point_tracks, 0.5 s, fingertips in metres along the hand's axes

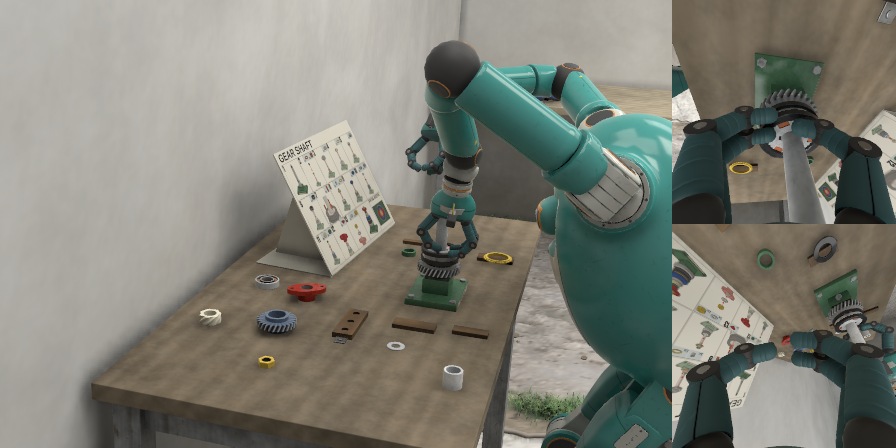R 201 -122 2139, -38 90 -20, 70 14 -70, 13, tips 0 -16 130, 12 14 130, -12 15 131. L 227 61 1905, -10 86 49, -97 -20 15, 14, tips 0 16 130, 12 -14 131, -12 -15 131. Camera 766, 3 -95 -32
0: (439.2, 126.0, 2.164)
1: (415.4, 170.2, 2.151)
2: (426.2, 171.7, 2.128)
3 thumb: (0.000, -0.016, 0.130)
4 index: (0.012, 0.014, 0.130)
5 middle: (-0.012, 0.015, 0.131)
10: (452.9, 201.8, 1.845)
11: (435.6, 250.6, 1.907)
12: (451.6, 253.8, 1.902)
13 thumb: (0.000, 0.016, 0.130)
14 index: (0.012, -0.014, 0.131)
15 middle: (-0.012, -0.015, 0.131)

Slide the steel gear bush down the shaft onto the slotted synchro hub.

0: (439.2, 126.0, 2.164)
1: (415.4, 170.2, 2.151)
2: (426.1, 171.7, 2.128)
4 index: (0.012, 0.013, 0.130)
5 middle: (-0.012, 0.014, 0.131)
10: (456.5, 189.8, 1.822)
11: (438.9, 239.6, 1.883)
12: (455.3, 242.9, 1.878)
15 middle: (-0.012, -0.016, 0.131)
